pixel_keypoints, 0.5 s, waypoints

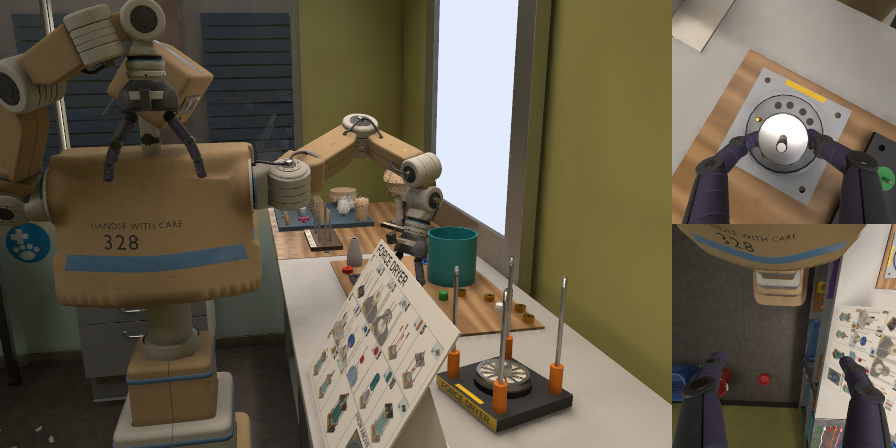R -298 -87 942, 2 97 25, 99 -6 16, 126, tips 0 -74 146, 0 74 147. L 151 166 1361, -26 97 0, -66 -18 73, 46, tips 0 31 145, 0 -31 146. Base. Camera 576, -2 -97 -26

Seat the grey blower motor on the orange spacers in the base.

R313310500274423500365417500 L585485451565557449581565455t500463483i500552472 B501501500
